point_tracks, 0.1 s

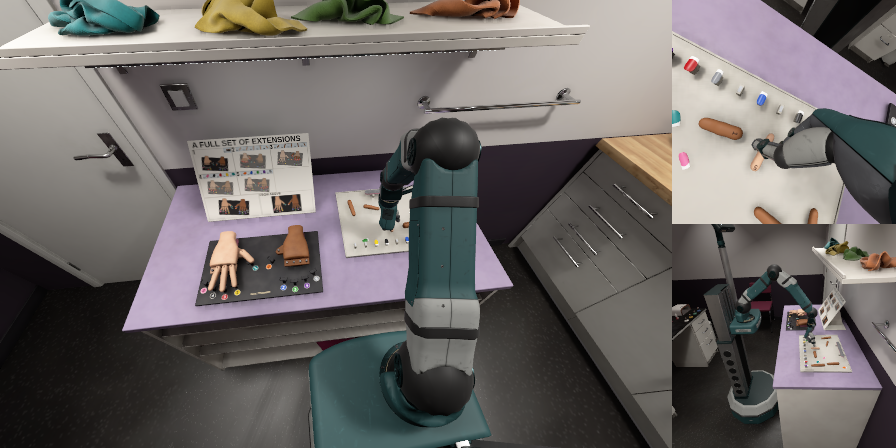R 189 -14 943, 12 3 99, -16 99 -1, 0, tips 53 41 118, 20 47 122, 6 40 64. Base. Head -9 52. Camera 781, 0 -62 -78
0: (389.2, 217.6, 0.824)
1: (386.6, 216.7, 0.943)
2: (385.8, 222.0, 0.943)
3: (0.053, 0.041, 0.118)
4: (0.020, 0.047, 0.122)
5: (0.006, 0.040, 0.064)
base: (0.000, 0.000, 0.000)
head: (-0.151, 0.902)

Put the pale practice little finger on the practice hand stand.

0: (388.6, 219.9, 0.835)
1: (386.1, 218.8, 0.954)
2: (385.3, 224.1, 0.954)
3: (0.054, 0.042, 0.118)
head: (-0.148, 0.901)
